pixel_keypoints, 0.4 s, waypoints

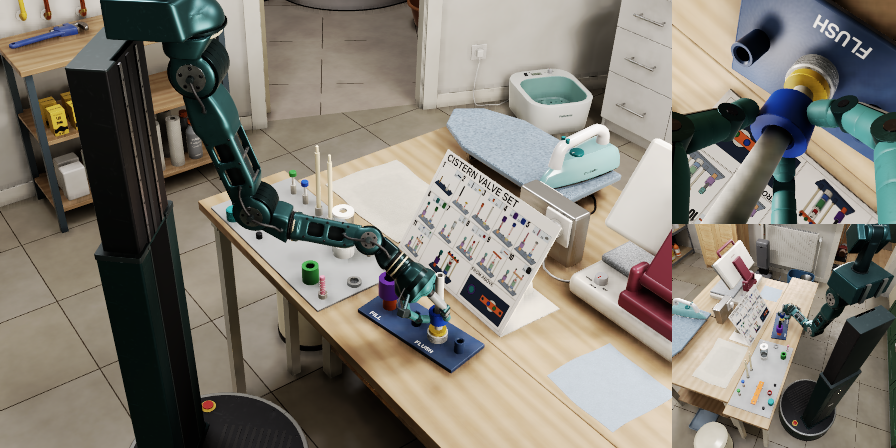R 233 203 2017, 52 65 56, -56 -24 79, 41, tips 0 -29 152, 24 14 151, -25 14 153. Base. Camera 1431, -1 -81 -58

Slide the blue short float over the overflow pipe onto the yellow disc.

R575595508605647510593637504t500504499i497498500m506498499 B500500500
